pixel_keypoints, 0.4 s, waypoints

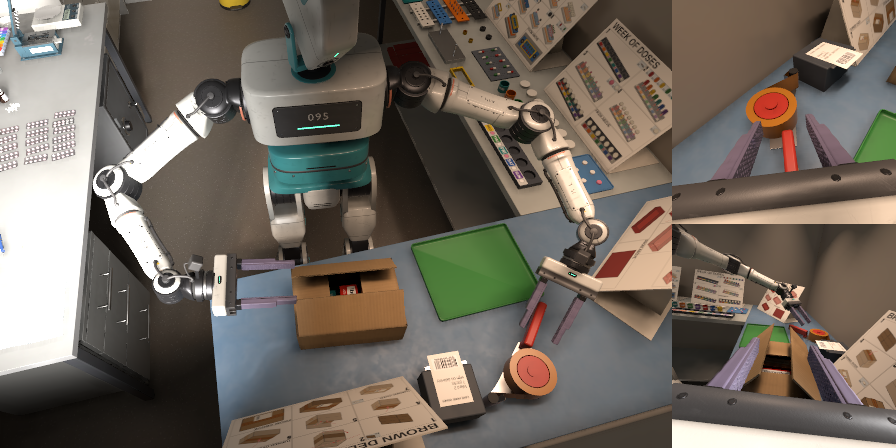R -103 130 952, 99 -2 16, 10 84 -53, 76. L 486 253 1010, -42 90 11, -86 -43 29, 67. Base. Camera 1086, -1 -54 -84

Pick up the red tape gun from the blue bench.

L723592507683646505717672507 B500500500
